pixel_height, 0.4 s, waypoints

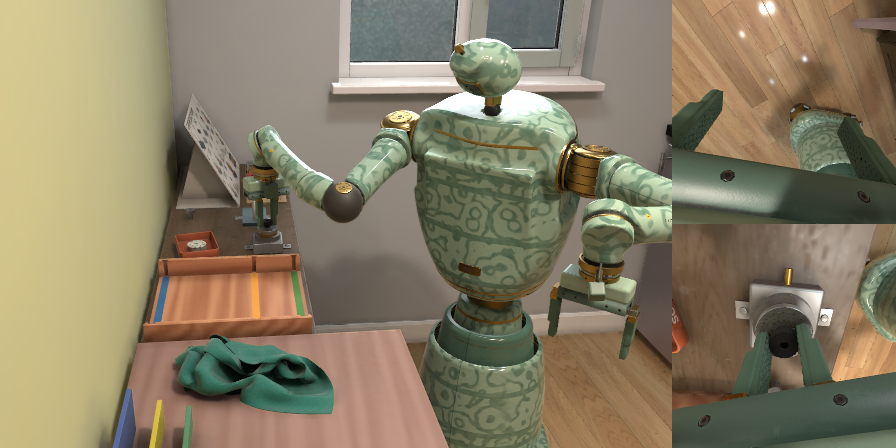R -167 702 1711, 0 100 0, 90 0 44, 25. L 441 639 1048, 0 100 0, -81 0 58, 110. Camera 779, 1 38 92, 100 -2 0

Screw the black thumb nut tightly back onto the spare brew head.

R266221075501511500476 L587339139500500500500
